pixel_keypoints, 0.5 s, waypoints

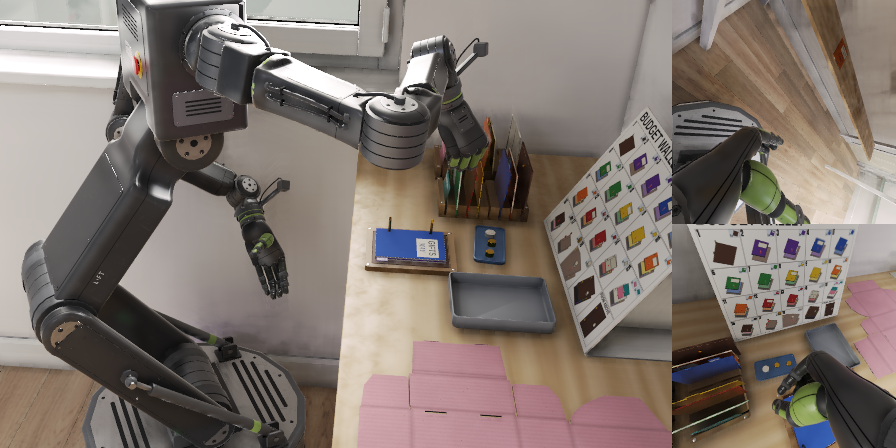R 234 -120 1531, -4 50 86, 61 70 -37, 0, tips 15 36 125, 16 58 126, 6 43 74, -10 41 66, -21 39 59. L -146 106 1794, 1 57 -82, -51 -70 -50, 96, tips 15 12 123, 21 -106 124, 4 -106 125, -13 -107 122, -28 -104 102. Base. Camera 1616, 3 -86 -51

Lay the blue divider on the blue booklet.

R669300584653371566662375568t500500499i500499500m500500500l500500500 L435522500 B500500500
